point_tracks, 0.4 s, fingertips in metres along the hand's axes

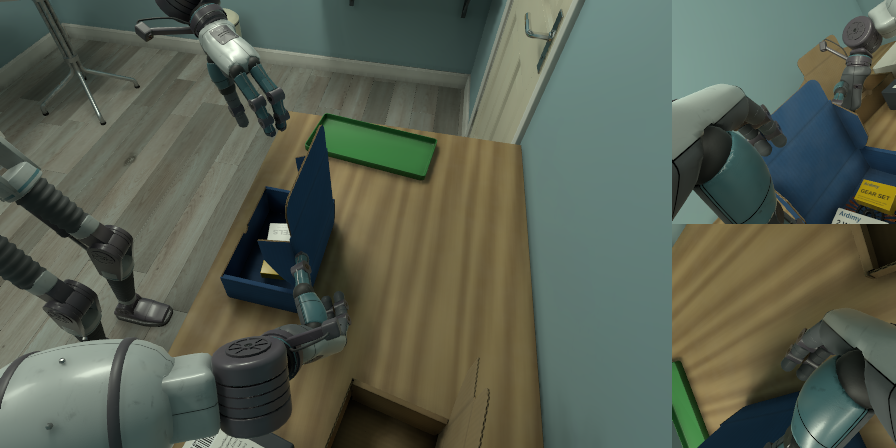R -27 99 682, -4 -65 76, 45 66 59, 91, tips 21 2 153, 30 113 154, 5 114 154. L -143 -184 738, 28 80 53, -62 -27 73, 91, tips 21 -2 153, 30 -114 155, 6 -114 154. Base. Camera 1529, 0 -63 -78
0: (318.9, 347.0, 0.592)
1: (301.5, 262.5, 0.649)
2: (333.8, 301.5, 0.715)
3 thumb: (0.021, 0.002, 0.153)
4 index: (0.030, 0.113, 0.154)
5 middle: (0.005, 0.114, 0.154)
10: (227.0, 51.0, 0.674)
11: (240.7, 117.3, 0.779)
12: (270.9, 122.6, 0.697)
13 thumb: (0.021, -0.002, 0.153)
14 index: (0.030, -0.114, 0.155)
15 middle: (0.006, -0.114, 0.154)
base: (0.000, 0.000, 0.000)

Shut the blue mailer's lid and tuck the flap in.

0: (327.4, 316.1, 0.658)
1: (319.2, 236.2, 0.696)
2: (334.5, 272.6, 0.778)
4 index: (0.030, 0.114, 0.154)
10: (209.8, 65.7, 0.667)
11: (225.8, 130.6, 0.771)
12: (256.0, 137.0, 0.691)
